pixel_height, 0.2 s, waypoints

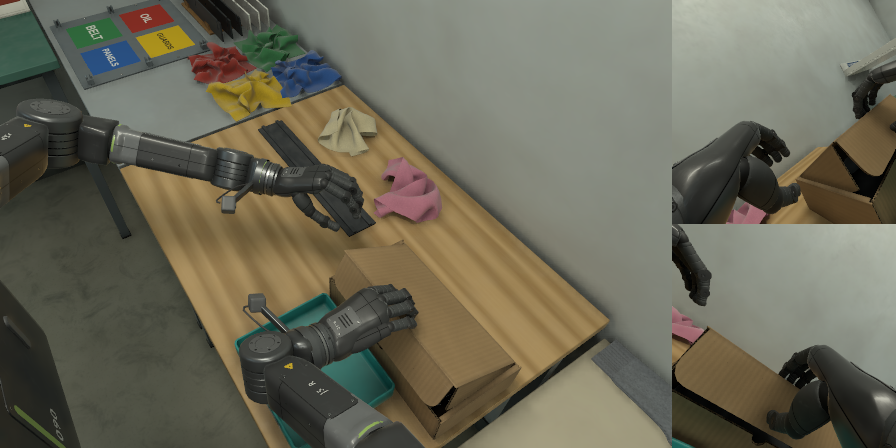R 80 705 418, 55 76 34, 64 -65 40, 45, tips 15 17 125, 21 77 126, 4 77 126, -12 76 122, -28 73 109. L 15 694 615, 69 66 -30, -70 72 0, 38, tips 15 -20 124, 21 -73 125, 4 -73 125, -12 -74 122, -27 -76 109. Base. Camera 841, 0 76 65, 100 0 0

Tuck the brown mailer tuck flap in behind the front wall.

R386315135500500500497t500502500i500498500m500499500r500500500l500500500 L343217146500500500499t500500500i500500500m500500500r500500500l500500500 B500500500
